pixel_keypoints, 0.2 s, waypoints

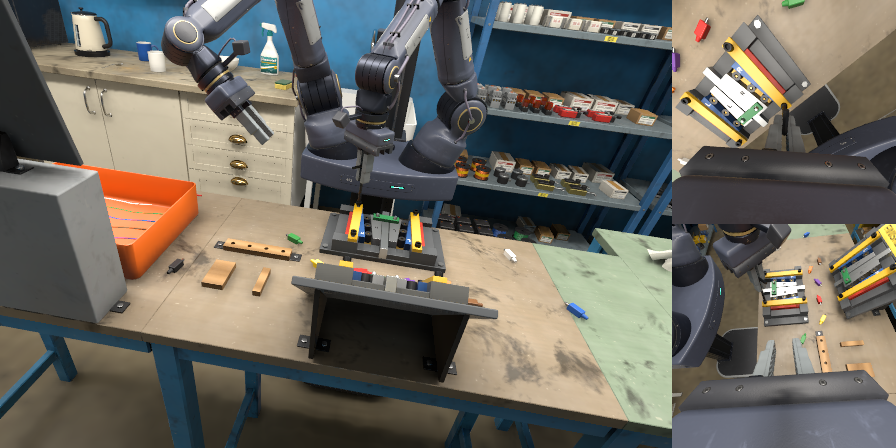R -148 -184 788, 63 70 33, -13 51 -85, 24. L 62 -109 872, -9 84 54, -58 -48 66, 6. Base. Camera 487, 10 -85 -52

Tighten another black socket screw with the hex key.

R386295500431361500425371500 L533352501523427499528431504
